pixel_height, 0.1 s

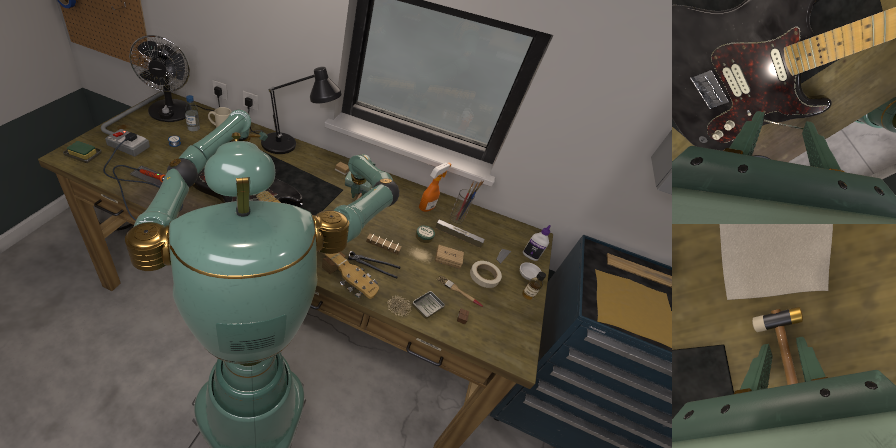R 242 1209 1436, 13 97 22, 91 -3 -42, 34. L -236 1034 1329, 1 100 0, 22 0 -98, 54. Base. Camera 1225, 8 69 72, 99 -12 0

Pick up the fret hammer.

R357196015 L241168191500500500497
